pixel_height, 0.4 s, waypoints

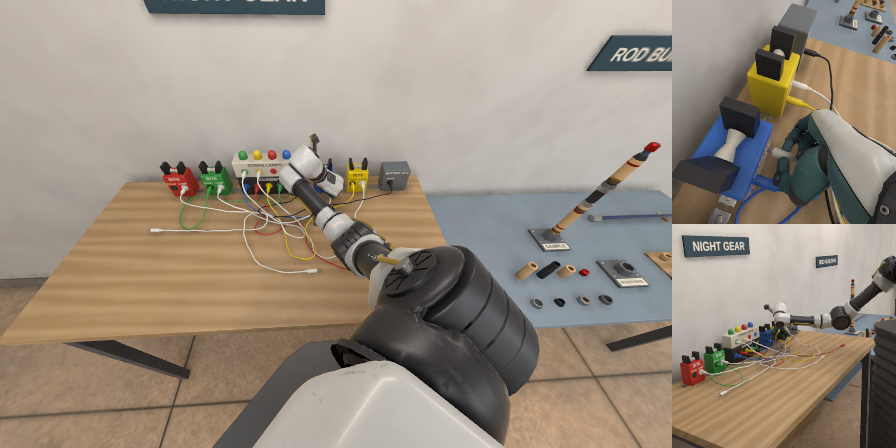R -20 592 673, -21 89 40, 97 22 2, 0, tips 17 36 106, 19 56 108, 6 45 64, -10 43 57, -22 42 52. Base. Head -51 49. Camera 627, 1 76 65, 100 -1 0

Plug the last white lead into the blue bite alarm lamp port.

R327187037498507500500t504522485i505478483m500501499r500501499l500500499 B500500500
